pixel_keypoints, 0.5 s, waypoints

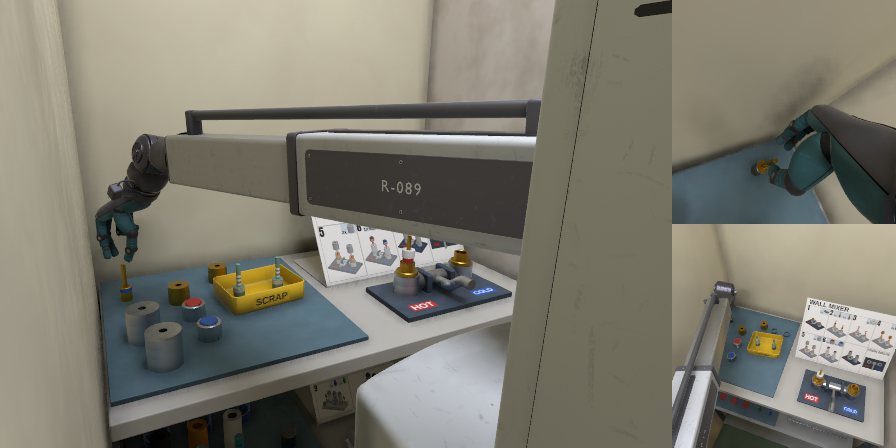R -429 57 921, -2 96 28, -90 -14 41, 31, tips 15 24 122, 24 70 123, 6 70 123, -9 32 78, -18 32 70. Base. Camera 433, 2 -96 -28

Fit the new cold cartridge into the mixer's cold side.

R282485519298575517279567519t500500500i500498500m500499500r500500499l500500500 B500500500
